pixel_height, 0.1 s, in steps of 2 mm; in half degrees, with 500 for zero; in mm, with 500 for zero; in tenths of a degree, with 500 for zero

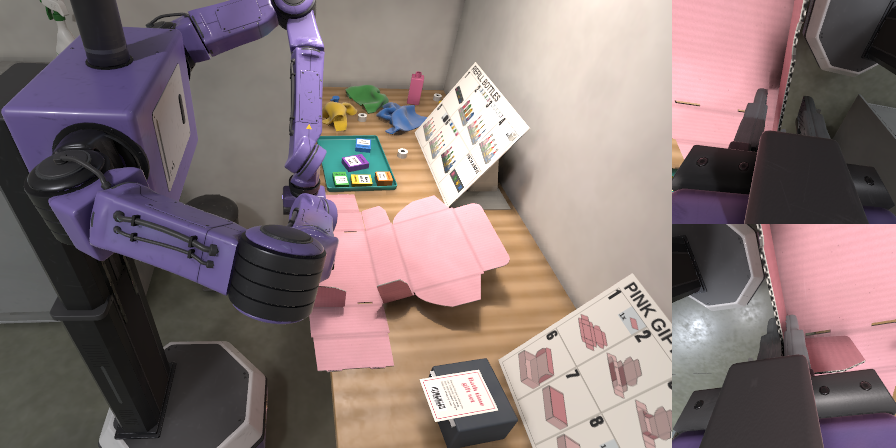R -8 734 636, -2 99 12, 99 0 11, 7. L -28 728 789, 0 100 0, -99 0 -10, 36. Base. Camera 1632, 5 66 75, 100 -7 0

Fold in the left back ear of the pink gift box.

R307280449500500500493 L308211477497488498510 B500500500
